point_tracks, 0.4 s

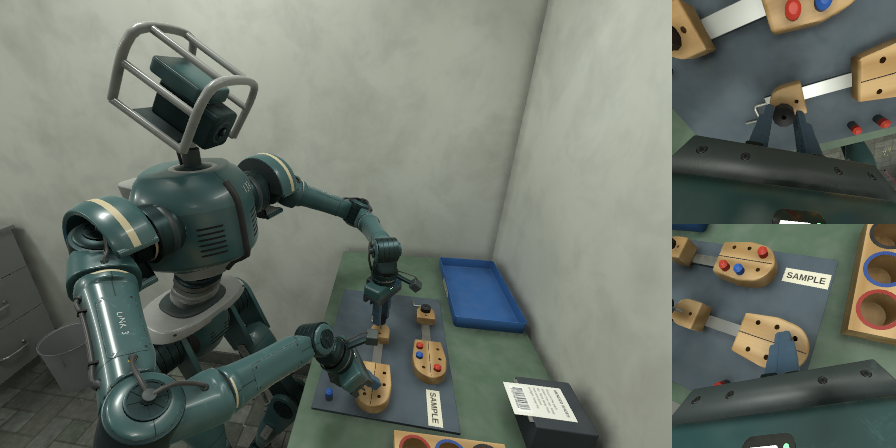R 85 350 726, 60 63 49, 30 39 -87, 0. L 124 255 902, 0 91 41, -67 30 -68, 29. Base. Camera 678, 0 -92 -40
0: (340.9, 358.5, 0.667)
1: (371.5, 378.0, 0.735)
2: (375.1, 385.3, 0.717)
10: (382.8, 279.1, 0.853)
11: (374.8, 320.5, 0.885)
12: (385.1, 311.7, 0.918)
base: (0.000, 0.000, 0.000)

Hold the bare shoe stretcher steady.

0: (340.9, 358.4, 0.667)
1: (371.5, 377.9, 0.735)
2: (375.1, 385.3, 0.717)
10: (382.7, 280.7, 0.856)
11: (377.8, 319.2, 0.898)
12: (382.1, 315.5, 0.912)
